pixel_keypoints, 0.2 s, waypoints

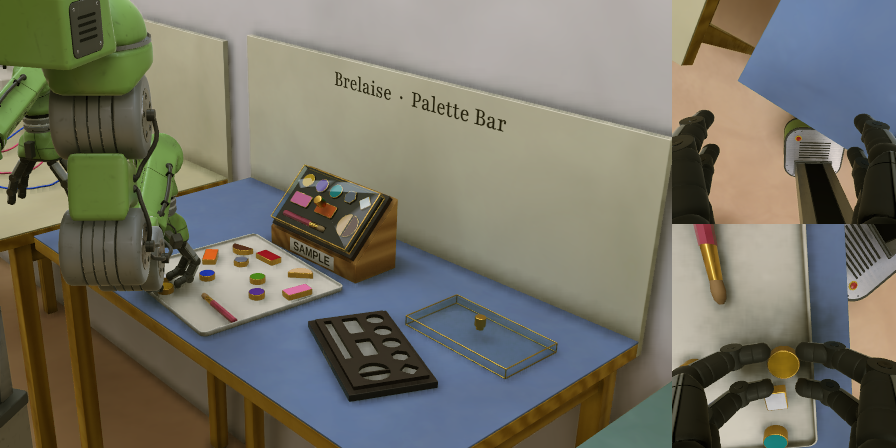R -319 117 1685, -1 93 38, -85 19 -49, 20, tips 18 -18 131, 18 18 131, -18 18 131, -18 -18 131. L -586 -50 1838, -1 92 38, 96 11 -25, 126, tips 18 74 147, 18 -74 147, -18 -74 147, -18 74 147. Base. Camera 772, 1 -92 -38

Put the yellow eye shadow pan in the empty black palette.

R325507501342590502318598500t500500500i500500500m500500500r500500500 L207378500 B500500500
